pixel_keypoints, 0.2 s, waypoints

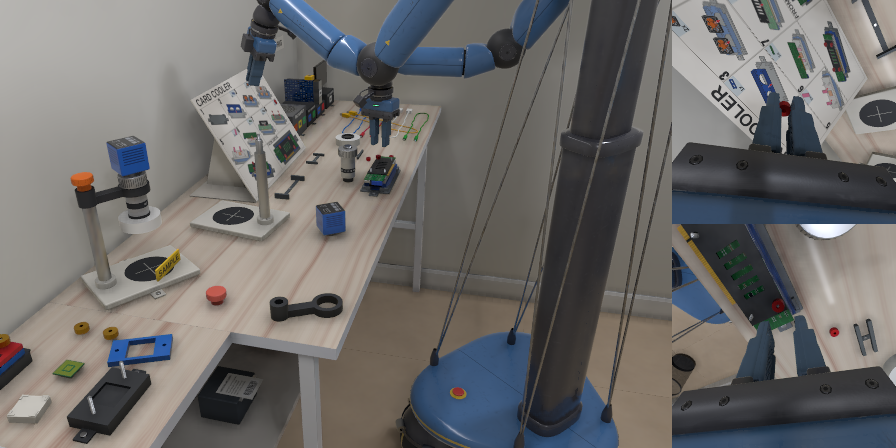R 125 -234 1672, 2 89 45, -85 -22 48, 24. L -217 -379 1552, -27 77 58, 39 64 -66, 13. Base. Camera 646, -2 -89 -45

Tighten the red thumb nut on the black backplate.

R544313506552377507537374504 L431220499423287502420281496 B500500500
